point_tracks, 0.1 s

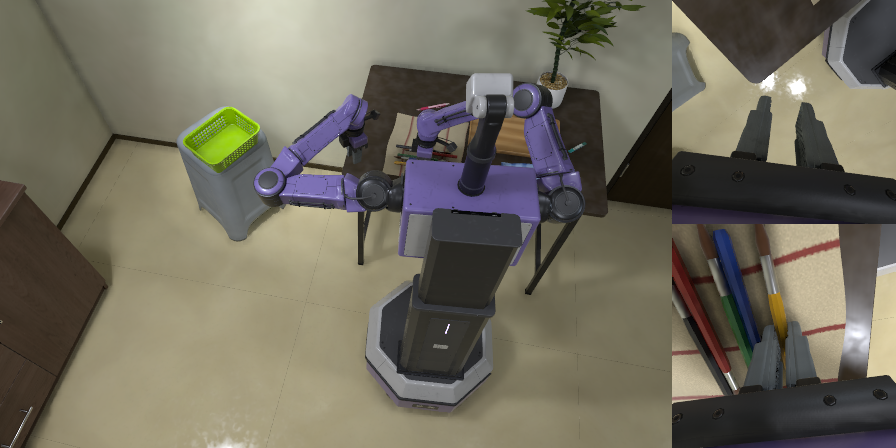R 306 -207 1815, 4 54 84, -22 82 -52, 11. L 60 -225 1701, 4 54 84, 47 73 -50, 27. Base. Camera 2186, -4 -54 -84
0: (425.4, 141.2, 1.714)
1: (422.4, 161.0, 1.823)
2: (421.3, 167.6, 1.807)
10: (352.8, 129.7, 1.600)
11: (356.7, 159.7, 1.689)
12: (349.8, 150.3, 1.712)
base: (0.000, 0.000, 0.000)

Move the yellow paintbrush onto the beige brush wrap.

0: (425.3, 141.0, 1.716)
1: (422.6, 159.2, 1.828)
2: (420.9, 168.9, 1.805)
